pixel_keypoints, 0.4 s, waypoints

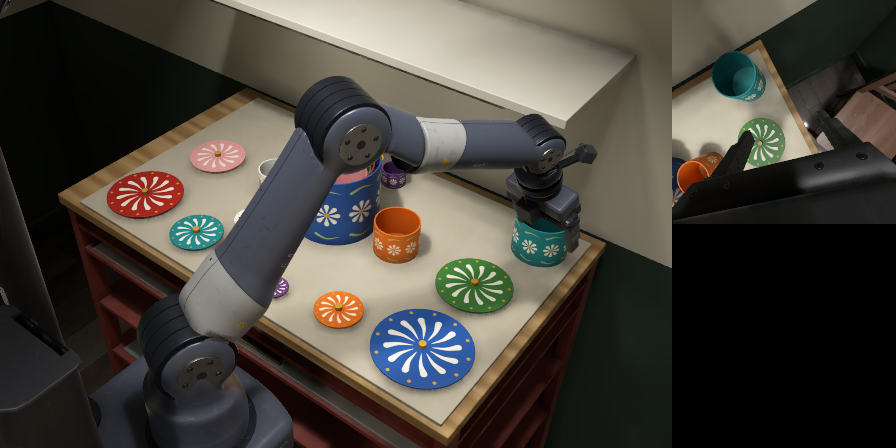R 355 9 1307, 29 56 78, 64 49 -59, 92. Base. Camera 1038, 0 -77 -64

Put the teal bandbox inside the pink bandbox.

R689437565680469557721501573 B500500500
